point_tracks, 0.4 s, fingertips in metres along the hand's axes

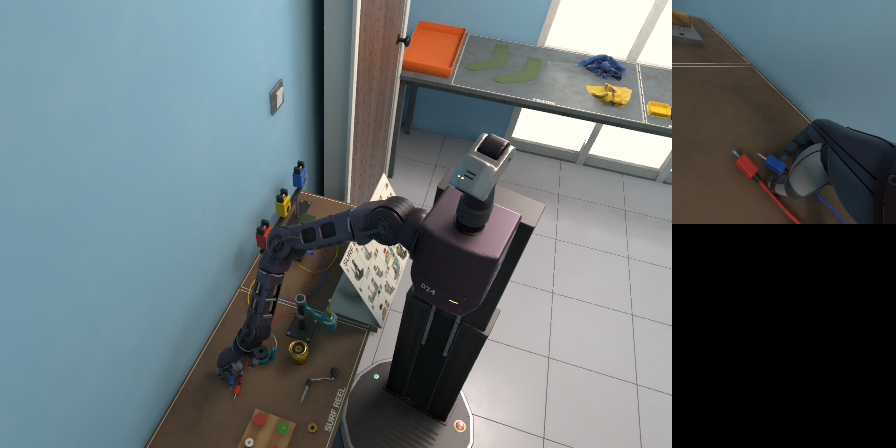R -302 448 1417, 6 83 56, -100 7 1, 11, tips 12 22 105, 13 56 105, 5 37 62, -9 34 55, -18 33 50. Base. Camera 1373, 2 -67 -74
0: (223.4, 348.4, 1.350)
1: (236.6, 376.1, 1.417)
2: (226.0, 376.8, 1.417)
3 thumb: (0.012, 0.022, 0.105)
4 index: (0.013, 0.056, 0.105)
5 middle: (0.005, 0.037, 0.062)
6 ring: (-0.009, 0.034, 0.055)
7 little: (-0.018, 0.033, 0.050)
base: (0.000, 0.000, 0.000)

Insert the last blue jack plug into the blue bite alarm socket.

0: (223.5, 348.3, 1.351)
1: (235.2, 376.2, 1.418)
2: (227.4, 376.7, 1.418)
3 thumb: (0.012, 0.028, 0.105)
4 index: (0.013, 0.051, 0.105)
